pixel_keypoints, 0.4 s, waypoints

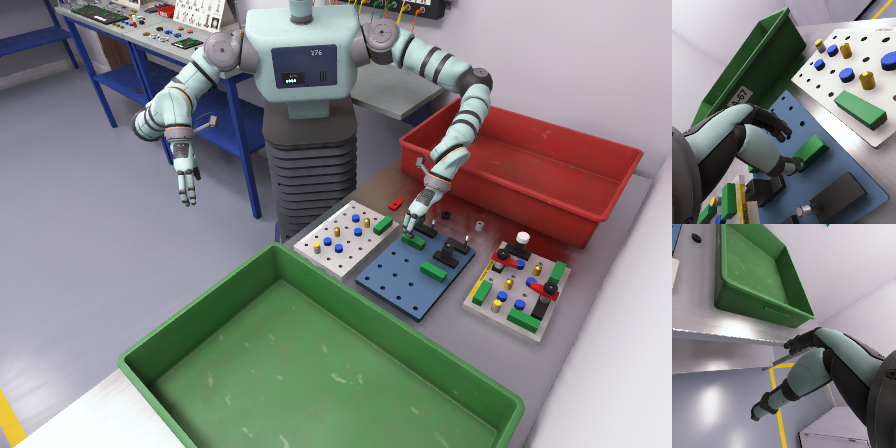R -344 -86 989, 3 74 67, 8 67 -74, 81, tips 13 -10 103, 18 89 104, 3 90 105. L 202 12 1037, 3 74 67, 66 -52 55, 34, tips 13 -16 104, 20 -63 105, 5 -62 105. Base. Camera 783, -3 -74 -67

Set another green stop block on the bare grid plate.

R345382500t500500500 L582464524582508524570528520t500499500i500501500m500501500 B500500500
